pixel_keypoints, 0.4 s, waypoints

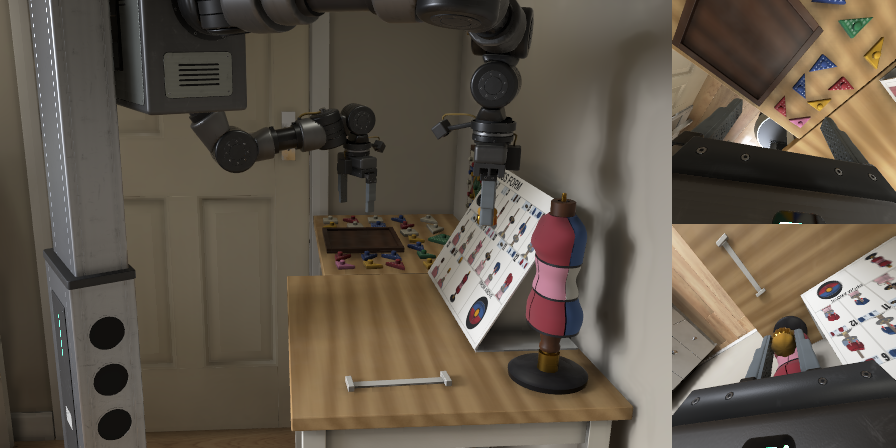R 245 -15 1144, -1 96 27, 25 -26 93, 30. L 50 -54 1772, -1 96 26, 53 23 -81, 110. Base. Camera 556, 1 -96 -26

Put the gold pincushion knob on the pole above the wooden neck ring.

R706320471697437476702430468 L520396500 B500500500
